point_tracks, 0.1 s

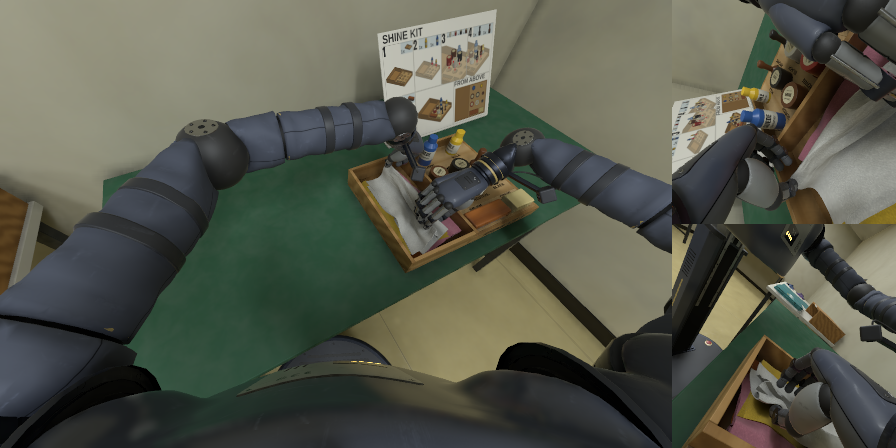R 226 -5 561, -29 59 75, -86 18 -48, 24, tips 15 27 124, 21 66 125, 4 67 125, -13 67 122, -27 69 110. L 156 -166 645, -27 20 94, -90 31 -32, 18, tips 15 -30 124, 21 -63 125, 4 -64 125, -13 -63 122, -28 -66 109. Base. Head -3 57. Camera 525, 0 -54 -84
0: (467.4, 184.3, 0.471)
1: (437.3, 219.1, 0.572)
2: (424.8, 222.4, 0.551)
3: (0.015, 0.027, 0.124)
4: (0.021, 0.066, 0.125)
5: (0.004, 0.067, 0.125)
6: (-0.013, 0.067, 0.122)
7: (-0.027, 0.069, 0.110)
10: (419.5, 137.5, 0.532)
11: (387.0, 163.1, 0.639)
12: (398.6, 159.9, 0.651)
13: (0.015, -0.030, 0.124)
14: (0.021, -0.063, 0.125)
15: (0.004, -0.064, 0.125)
16: (-0.013, -0.063, 0.122)
17: (-0.028, -0.066, 0.109)
base: (0.000, 0.000, 0.000)
head: (-0.051, 1.002)

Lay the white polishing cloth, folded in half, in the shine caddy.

0: (468.4, 183.0, 0.467)
1: (439.9, 217.8, 0.569)
2: (426.9, 221.5, 0.550)
3: (0.015, 0.027, 0.125)
5: (0.004, 0.066, 0.125)
10: (420.7, 137.6, 0.534)
11: (388.5, 162.9, 0.641)
12: (400.0, 159.6, 0.653)
head: (-0.053, 0.999)
